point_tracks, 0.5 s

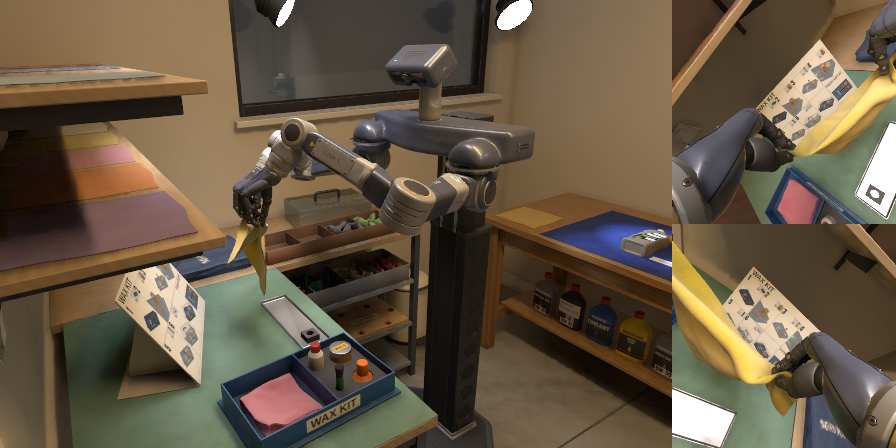R -258 -23 1389, -4 97 25, -87 9 -48, 0, tips 14 39 125, 26 48 125, 4 51 126, -10 43 56, -22 42 51. L -188 -8 1143, 3 94 35, 100 -3 0, 0, tips 13 -39 126, 25 -47 125, 7 -50 125, -10 -43 56, -22 -42 51. Base. Camera 1576, -3 -94 -35
0: (246.9, 174.7, 1.360)
1: (250.6, 215.0, 1.394)
2: (244.0, 215.5, 1.384)
3: (0.014, 0.039, 0.125)
4: (0.026, 0.048, 0.125)
5: (0.004, 0.051, 0.126)
6: (-0.010, 0.043, 0.056)
7: (-0.022, 0.042, 0.051)
10: (252.7, 171.3, 1.101)
11: (261.3, 219.4, 1.143)
12: (253.1, 219.7, 1.143)
13: (0.013, -0.039, 0.126)
14: (0.025, -0.047, 0.125)
15: (0.007, -0.050, 0.125)
16: (-0.010, -0.043, 0.056)
17: (-0.022, -0.042, 0.051)
base: (0.000, 0.000, 0.000)

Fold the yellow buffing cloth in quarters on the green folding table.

0: (253.2, 195.7, 1.388)
1: (256.6, 236.1, 1.403)
2: (249.8, 236.3, 1.397)
3: (0.018, 0.064, 0.114)
4: (0.020, 0.036, 0.120)
5: (0.005, 0.038, 0.119)
7: (-0.021, 0.041, 0.051)
10: (252.7, 171.5, 1.102)
11: (261.4, 219.6, 1.144)
12: (253.2, 219.9, 1.144)
13: (0.017, -0.065, 0.115)
14: (0.020, -0.038, 0.121)
15: (0.005, -0.040, 0.120)
16: (-0.010, -0.043, 0.055)
17: (-0.021, -0.041, 0.051)
